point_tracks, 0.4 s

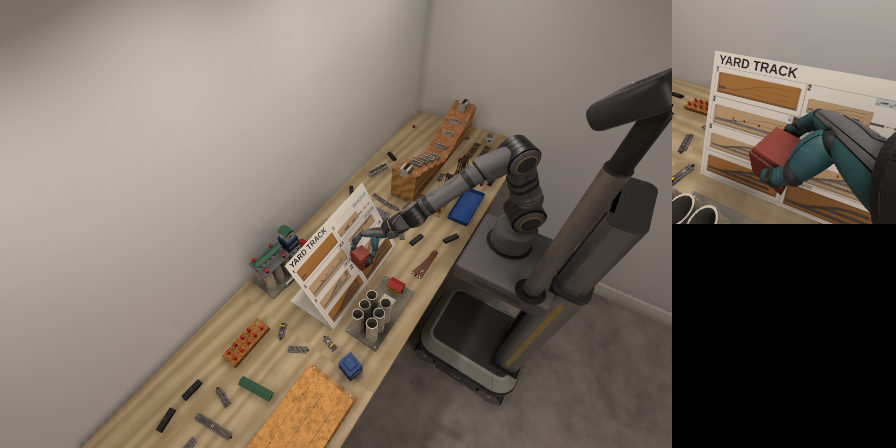R 85 100 1091, -30 91 29, -76 -41 50, 52, tips 13 10 105, 18 77 107, 3 72 106. Base. Camera 1091, -8 -65 -76
0: (373.6, 220.1, 1.056)
1: (370.3, 259.2, 1.073)
2: (352.5, 248.9, 1.109)
3: (0.013, 0.010, 0.105)
4: (0.018, 0.077, 0.107)
5: (0.003, 0.072, 0.106)
base: (0.000, 0.000, 0.000)

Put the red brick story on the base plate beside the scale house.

0: (374.1, 219.3, 1.056)
1: (368.9, 257.3, 1.077)
2: (354.7, 249.2, 1.106)
3: (0.012, 0.018, 0.104)
5: (0.004, 0.063, 0.104)
base: (0.001, -0.028, 0.000)
